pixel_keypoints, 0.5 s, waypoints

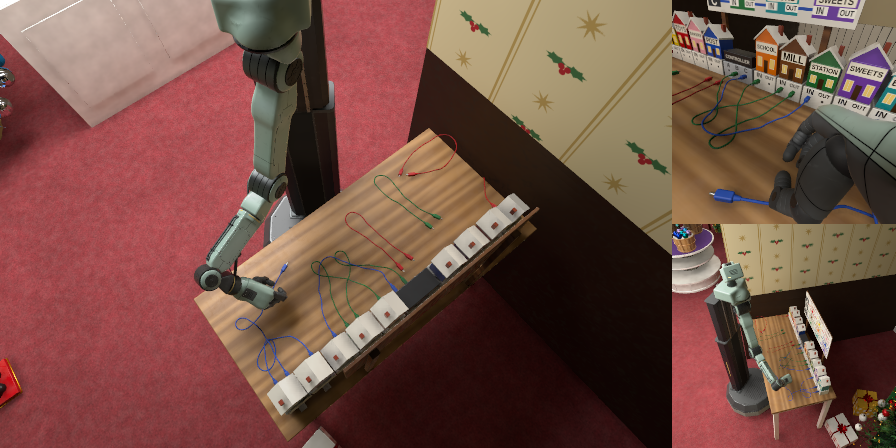R -204 218 1471, 35 1 94, 77 57 -30, 6, tips 22 39 129, 24 75 131, 8 52 90, -13 49 80. Base. Camera 1485, -4 -38 -92

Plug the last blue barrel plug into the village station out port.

R426592506438580506441584509t500500500i500500500m500500499r500500500
